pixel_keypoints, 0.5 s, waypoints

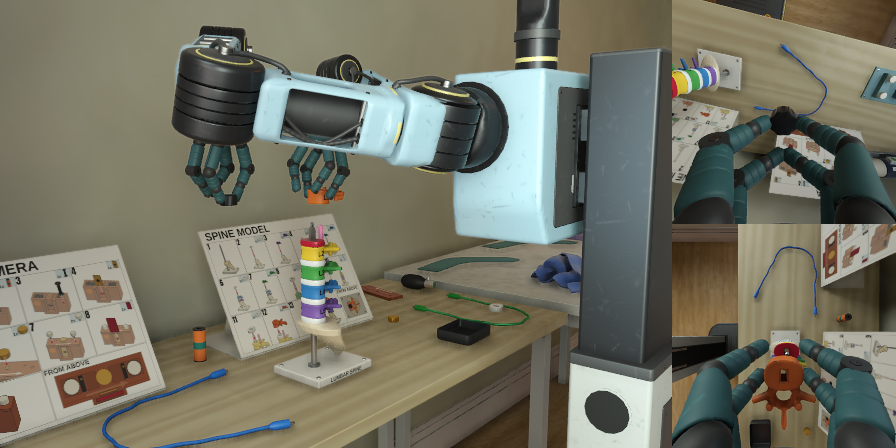R -42 -66 1192, -22 97 -11, -75 -9 66, 30, tips 19 -23 131, 19 23 131, -19 27 133, -19 -28 132. L -185 -50 1028, -6 98 19, -52 13 -84, 21, tips 18 18 130, 19 -19 130, -19 -5 126, -19 5 126. Base. Camera 466, -1 -99 -15

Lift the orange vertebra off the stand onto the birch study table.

R546377550539467551521464558t500500500i500500500m500483494r500517495 L386338501378453507389450495t500479491i499533482m500516490r500484490 B500500500
